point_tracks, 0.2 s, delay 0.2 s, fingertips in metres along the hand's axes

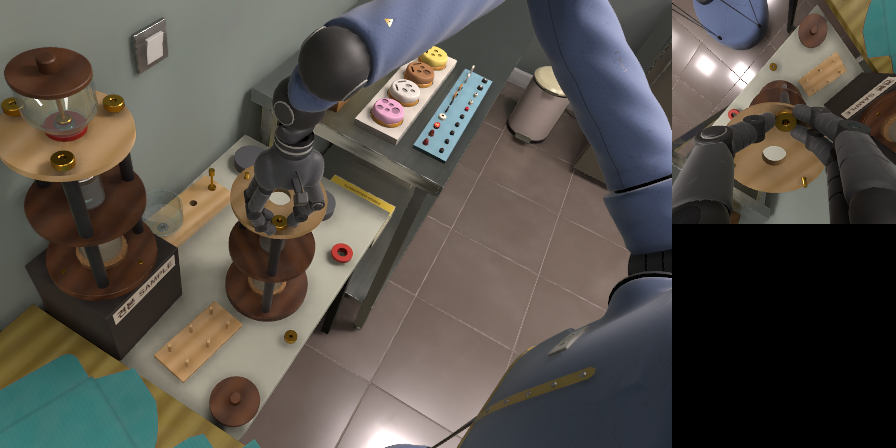R -99 -9 917, -18 61 77, -96 6 -28, 20, tips 0 -22 176, 15 20 178, -15 20 178. Camera 1816, 18 -61 -77
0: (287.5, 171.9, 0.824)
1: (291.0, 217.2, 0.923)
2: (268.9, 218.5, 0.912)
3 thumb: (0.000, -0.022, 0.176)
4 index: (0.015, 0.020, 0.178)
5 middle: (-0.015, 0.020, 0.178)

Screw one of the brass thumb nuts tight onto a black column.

0: (287.7, 172.8, 0.824)
1: (286.4, 221.5, 0.916)
2: (274.0, 215.8, 0.918)
3 thumb: (0.000, -0.019, 0.175)
4 index: (0.015, 0.018, 0.177)
5 middle: (-0.015, 0.017, 0.177)
